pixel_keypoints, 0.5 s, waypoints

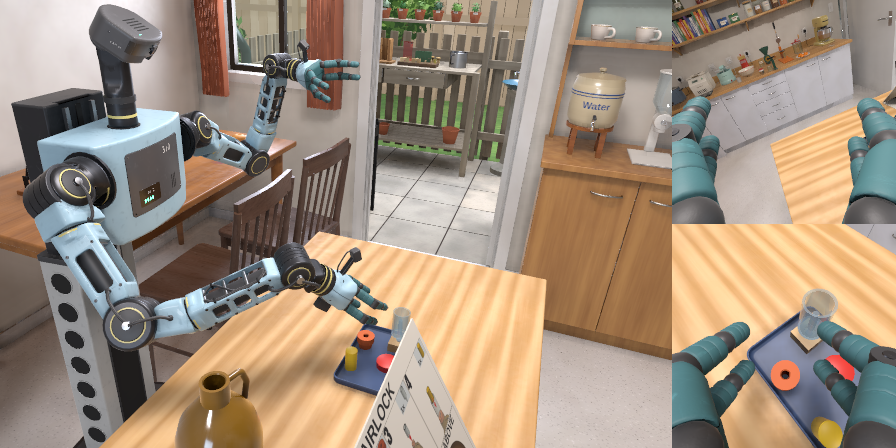R 70 173 1090, 67 43 60, 47 39 -79, 52, tips 19 -34 131, 19 34 131, -19 34 131, -19 -34 131. L 12 -374 1337, 80 34 -50, -60 59 -54, 112, tips 19 66 131, 19 -66 131, -19 -66 131, -19 66 131. Base. Camera 1517, 3 -90 -43

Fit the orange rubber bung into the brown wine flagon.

R494608512523623513541653509t500499500r500499500 L469273500488303500518271500 B500500500
